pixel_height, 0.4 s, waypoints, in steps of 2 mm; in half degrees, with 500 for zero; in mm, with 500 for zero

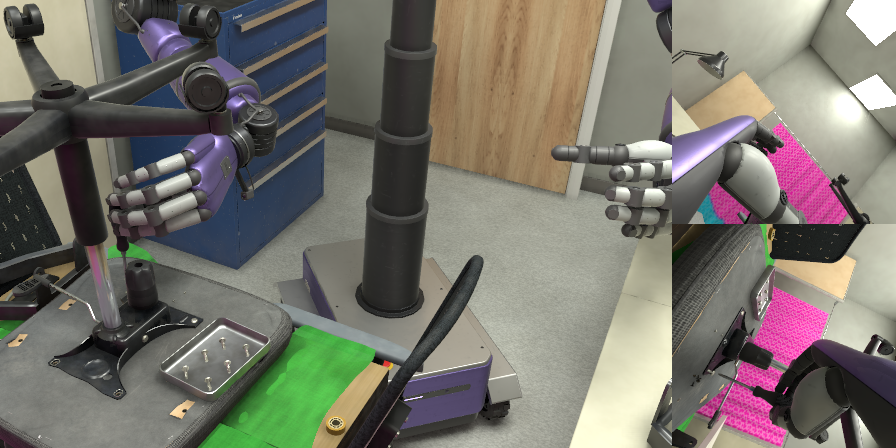R -366 691 1150, -92 19 -34, 33 -10 -94, 26, tips 27 55 217, 37 106 219, 8 109 219, -22 104 212, -48 107 191. L 424 525 1064, -99 -10 -11, -13 24 96, 168, tips 26 18 216, 37 -182 218, 7 -183 219, -22 -184 213, -49 -181 180. Camera 1605, 1 52 86, 100 -2 0

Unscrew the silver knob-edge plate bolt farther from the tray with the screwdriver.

R122215458500469501485t502526492i499481494m500494498r501498499l500501500 L590165540500500500500
